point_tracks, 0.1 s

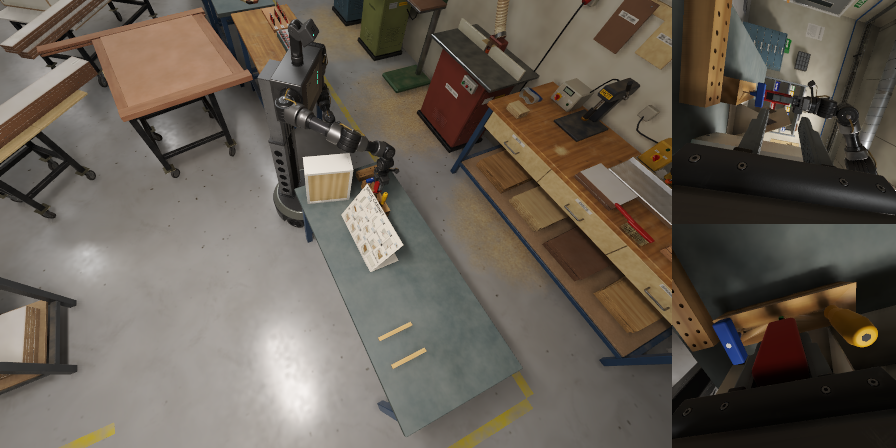R 264 -238 1732, -4 48 88, 36 83 -44, 42. L 132 -516 1866, 60 71 -37, 3 -48 -88, 40. Base. Camera 1575, 4 -48 -88
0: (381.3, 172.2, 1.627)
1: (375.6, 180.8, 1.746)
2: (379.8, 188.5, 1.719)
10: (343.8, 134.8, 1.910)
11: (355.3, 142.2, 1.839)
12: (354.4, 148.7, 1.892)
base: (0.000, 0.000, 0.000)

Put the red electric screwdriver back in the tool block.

0: (381.2, 172.1, 1.627)
1: (375.8, 181.2, 1.743)
2: (379.4, 187.7, 1.721)
10: (343.7, 134.8, 1.910)
11: (355.2, 142.1, 1.839)
12: (354.4, 148.6, 1.892)
